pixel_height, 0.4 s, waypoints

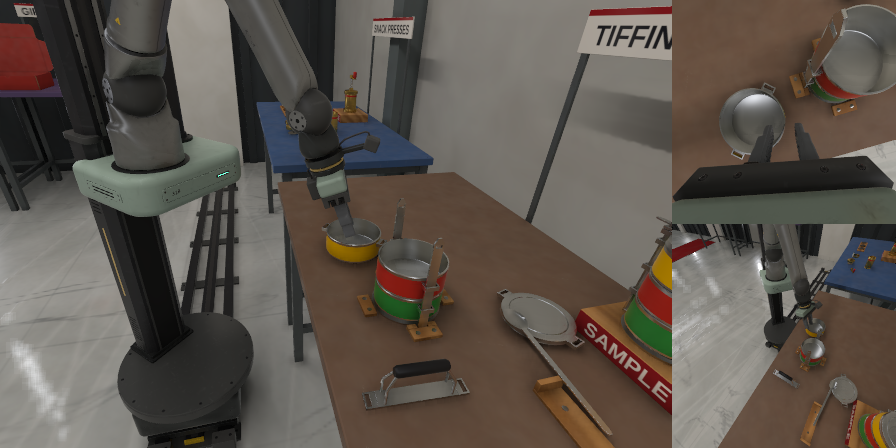R 35 334 600, 34 94 1, 4 0 -100, 30. Base. Camera 428, 2 48 87, 100 -4 0

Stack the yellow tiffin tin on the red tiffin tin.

R355247040 B500500500
